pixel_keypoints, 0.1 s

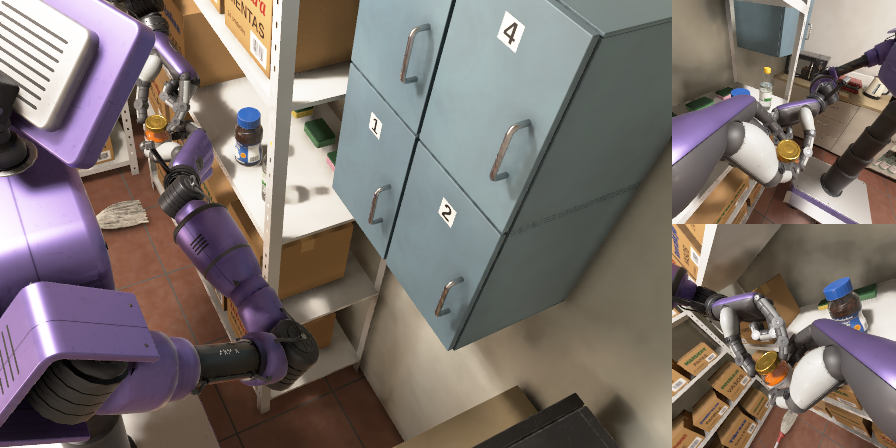R -492 -238 1817, -72 -26 64, 67 -51 55, 63, tips 26 36 217, 41 125 219, 11 126 219, -18 75 98, -39 73 89. L -492 -286 1784, -31 95 9, -93 -32 16, 37, tips 27 -40 218, 26 -127 220, 11 -79 109, -18 -75 98, -39 -73 89. Camera 1320, 11 -66 -74

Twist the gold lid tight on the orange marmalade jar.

R347385498315380502335365497t504530493i499486497m499486496r500500499l501500500 L333280500311338499332349500t500507500i500493499m500501510r500503507l500500506
